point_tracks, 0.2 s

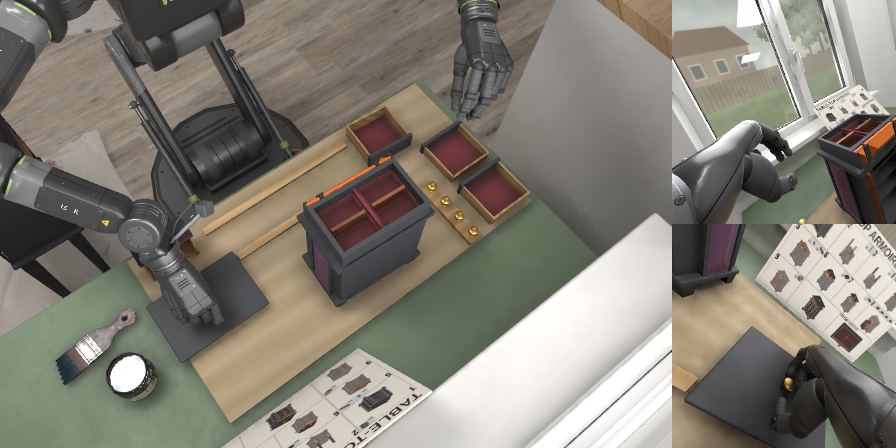R -244 153 1127, -1 42 91, 60 73 -33, 18, tips 17 24 106, 17 70 107, 6 43 74, -10 40 66, -21 39 60. L 205 -190 977, -20 86 47, -25 -50 83, 24, tips 15 -27 124, 24 -66 126, 6 -67 126, -9 -40 66, -21 -39 60. Base. Camera 1887, 1 -43 -90
0: (192.4, 283.2, 1.018)
1: (200.1, 296.6, 1.133)
2: (210.7, 312.2, 1.121)
3: (0.017, 0.024, 0.106)
4: (0.017, 0.070, 0.107)
5: (0.006, 0.043, 0.074)
6: (-0.010, 0.040, 0.066)
7: (-0.021, 0.039, 0.060)
10: (483.9, 32.7, 0.921)
11: (455.1, 102.3, 0.995)
12: (466.6, 111.6, 0.959)
13: (0.015, -0.027, 0.124)
14: (0.024, -0.066, 0.126)
15: (0.006, -0.067, 0.126)
16: (-0.009, -0.040, 0.066)
17: (-0.021, -0.039, 0.060)
base: (0.000, 0.000, 0.000)

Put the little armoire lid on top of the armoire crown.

0: (192.5, 283.3, 1.019)
1: (201.1, 298.0, 1.133)
2: (209.8, 310.7, 1.123)
3: (0.018, 0.029, 0.106)
4: (0.018, 0.065, 0.107)
6: (-0.010, 0.040, 0.065)
7: (-0.021, 0.040, 0.060)
10: (484.0, 32.9, 0.921)
11: (455.1, 102.4, 0.995)
12: (466.7, 111.8, 0.959)
15: (0.006, -0.067, 0.125)
16: (-0.009, -0.040, 0.065)
